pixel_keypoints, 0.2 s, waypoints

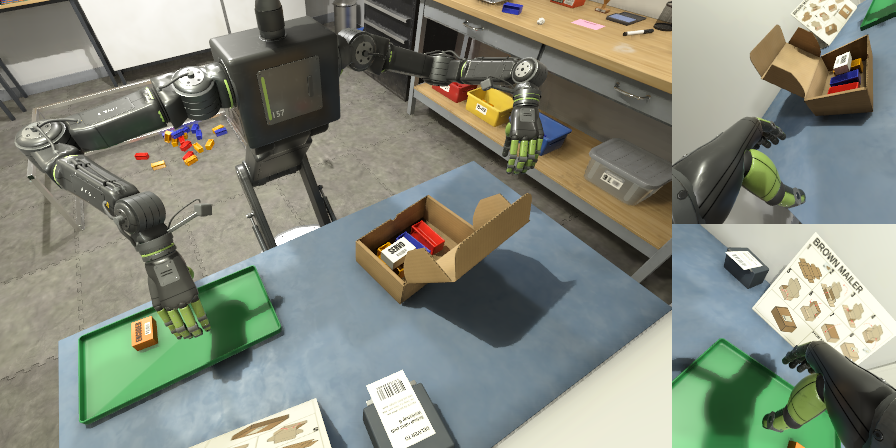R -281 172 715, 4 67 75, 46 65 -60, 80, tips 15 -1 125, 21 94 126, 4 95 126, -13 95 122, -27 96 107. L 464 -170 943, 1 79 62, 19 -61 77, 80, tips 15 1 124, 21 -94 126, 4 -95 125, -13 -95 121, -28 -96 106. Base. Camera 760, -4 -67 -74

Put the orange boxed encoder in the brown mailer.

R306580503329598506337660500t500500500i500500500m500500500r500499500l500500500 L685339500t500500500i500500500m500500500r500500500l500500501 B500500500
